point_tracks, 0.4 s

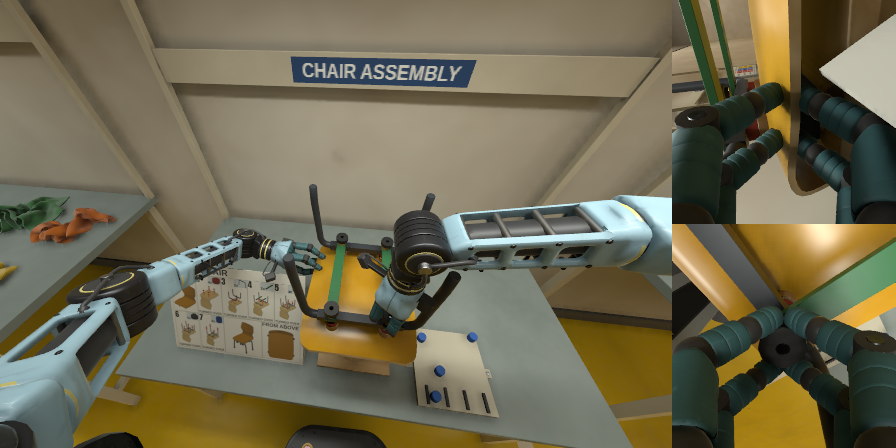R 110 185 449, 0 72 69, 67 -51 54, 0, tips 19 -8 129, 19 8 129, -19 6 129, -19 -7 129. L -49 111 637, 97 26 -2, -15 63 77, 1, tips 18 10 130, 19 -7 130, -19 -7 130, -19 11 130. Base. Camera 1502, 0 -72 -70
0: (402.7, 283.1, 0.366)
1: (387.3, 318.8, 0.444)
2: (392.6, 311.5, 0.455)
3: (0.019, -0.008, 0.129)
4: (0.019, 0.008, 0.129)
5: (-0.019, 0.006, 0.129)
6: (-0.019, -0.007, 0.129)
10: (277.4, 251.2, 0.640)
11: (317.6, 263.9, 0.645)
12: (318.3, 260.3, 0.629)
13: (0.018, 0.010, 0.130)
14: (0.019, -0.007, 0.130)
15: (-0.019, -0.007, 0.130)
16: (-0.019, 0.011, 0.130)
base: (0.000, 0.000, 0.000)

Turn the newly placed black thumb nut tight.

0: (402.7, 282.5, 0.365)
1: (382.8, 321.1, 0.439)
2: (396.8, 308.4, 0.458)
3: (0.018, -0.018, 0.131)
4: (0.019, 0.019, 0.132)
5: (-0.019, 0.020, 0.131)
6: (-0.019, -0.020, 0.132)
10: (277.3, 250.9, 0.638)
11: (317.5, 263.7, 0.645)
12: (318.2, 260.3, 0.629)
13: (0.019, -0.015, 0.114)
14: (0.018, 0.025, 0.109)
15: (-0.020, 0.026, 0.107)
16: (-0.020, -0.030, 0.092)
